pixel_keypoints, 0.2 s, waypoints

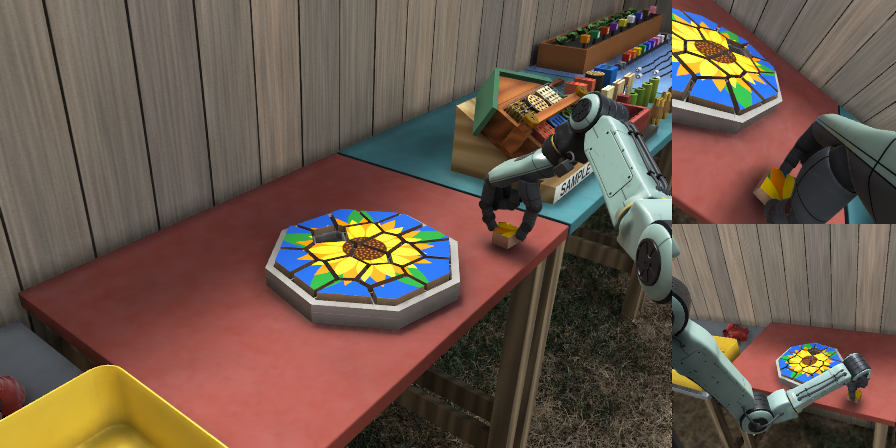R 318 5 1192, 1 88 47, -78 -29 56, 22, tips 19 26 149, 20 83 150, 8 53 78, -14 50 71. Base. Camera 606, 0 -88 -47

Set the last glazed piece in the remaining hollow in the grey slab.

R671390486669484490655477484t501519496i502482496m500501498r500501498 B500500500
